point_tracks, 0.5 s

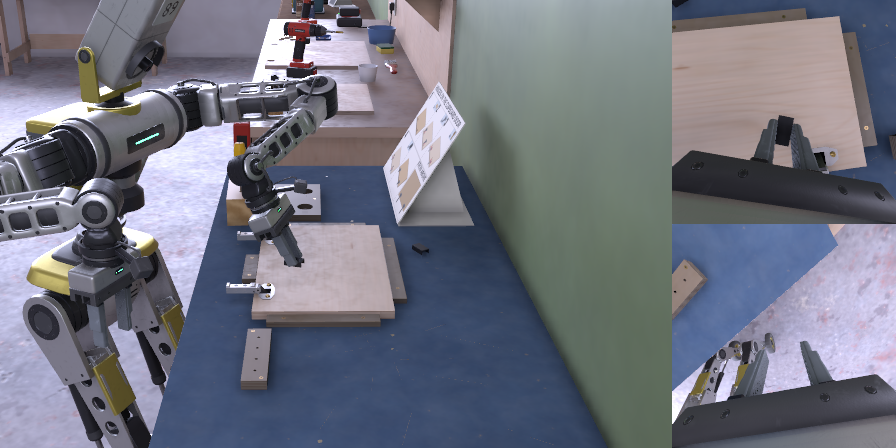R -341 163 1232, -1 92 39, -42 35 -84, 45. L -89 68 1670, 43 85 30, -30 45 -84, 20. Base. Camera 1647, 1 -92 -40
0: (104.1, 258.4, 1.185)
1: (125.5, 319.7, 1.260)
2: (97.8, 339.3, 1.205)
10: (265.8, 206.2, 1.634)
11: (288.9, 260.5, 1.653)
12: (295.6, 251.1, 1.687)
base: (0.000, 0.000, 0.000)

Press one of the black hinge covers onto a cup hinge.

0: (104.1, 258.6, 1.186)
1: (125.5, 319.8, 1.260)
2: (97.8, 339.4, 1.205)
10: (217.6, 211.1, 1.604)
11: (245.4, 260.7, 1.646)
12: (246.2, 255.7, 1.664)
